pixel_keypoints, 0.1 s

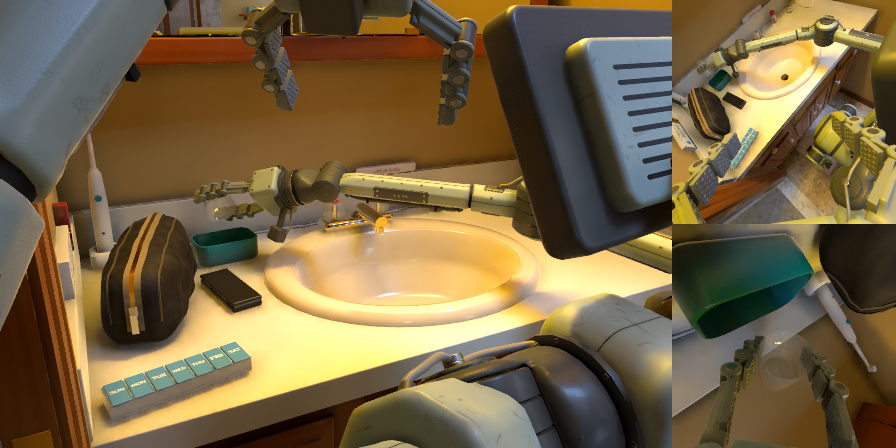R -229 -36 1024, -89 14 42, -44 -46 -77, 55. L 24 -93 435, 14 47 87, 97 13 -22, 116. Camera 397, 0 -94 -33

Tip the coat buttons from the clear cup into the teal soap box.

R432455499389487495368458505 L510137500
